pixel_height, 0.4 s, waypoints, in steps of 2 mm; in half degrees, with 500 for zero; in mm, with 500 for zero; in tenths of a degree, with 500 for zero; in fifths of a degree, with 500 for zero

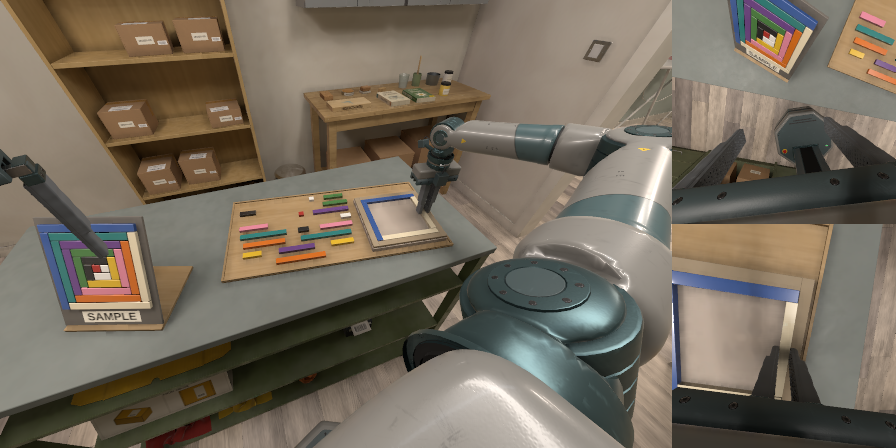R 292 539 630, 0 100 0, 98 0 20, 17. L -377 256 176, 0 100 0, 77 0 64, 128. Base. Head -40 44. Camera 1440, 0 69 72, 100 0 0

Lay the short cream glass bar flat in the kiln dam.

R423208450500500500515 L028273592500500500500 B500500500
